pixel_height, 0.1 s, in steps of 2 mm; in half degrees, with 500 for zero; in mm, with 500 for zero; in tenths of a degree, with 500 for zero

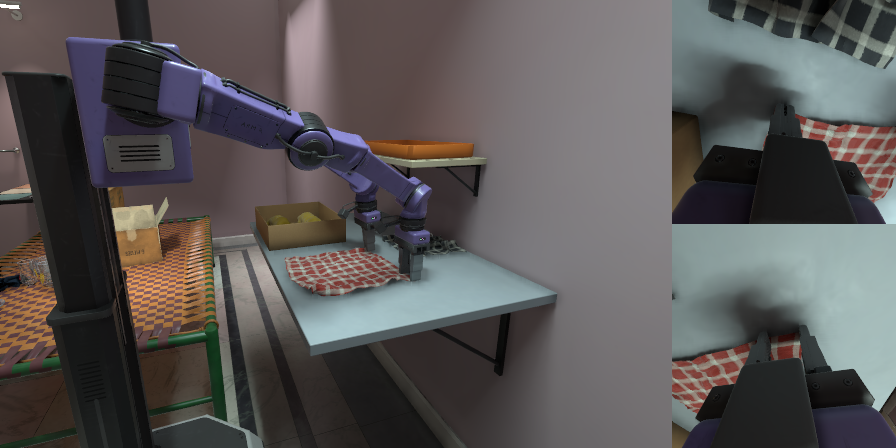R 194 377 897, 0 100 0, 37 0 -93, 43. L 105 373 1101, 10 99 4, 38 0 -93, 2. Base. Camera 1191, 0 26 97, 100 1 0

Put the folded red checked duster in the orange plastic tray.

R408272405500500500490 L369246409500500500498 B500500500
